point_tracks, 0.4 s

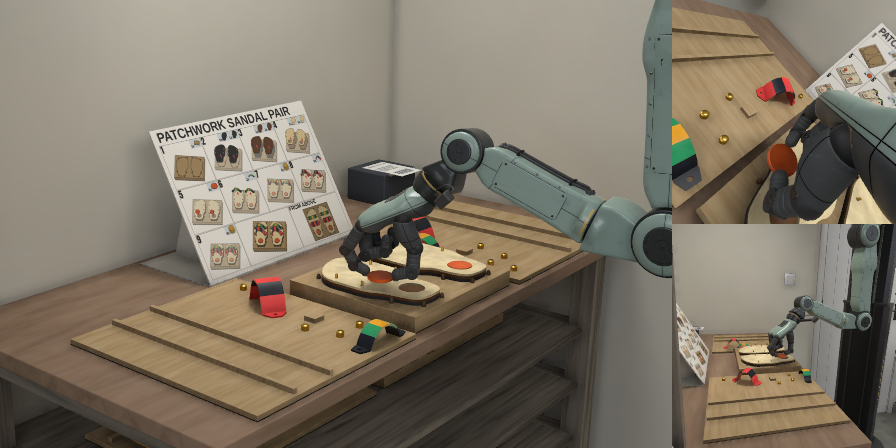R 74 90 1773, -5 95 30, -95 -14 28, 22, tips 22 27 129, 23 83 131, 8 54 77, -13 50 69. Base. Camera 673, 1 -96 -29
0: (384.1, 208.2, 1.736)
1: (391.5, 279.0, 1.767)
2: (367.3, 275.1, 1.779)
3: (0.022, 0.027, 0.129)
4: (0.023, 0.083, 0.131)
5: (0.008, 0.054, 0.077)
6: (-0.013, 0.050, 0.069)
base: (0.000, 0.000, 0.000)

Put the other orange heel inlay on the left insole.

0: (415.1, 206.4, 1.759)
1: (417.7, 275.4, 1.793)
2: (401.6, 273.6, 1.797)
3: (0.022, 0.033, 0.127)
4: (0.024, 0.077, 0.128)
6: (-0.013, 0.051, 0.067)
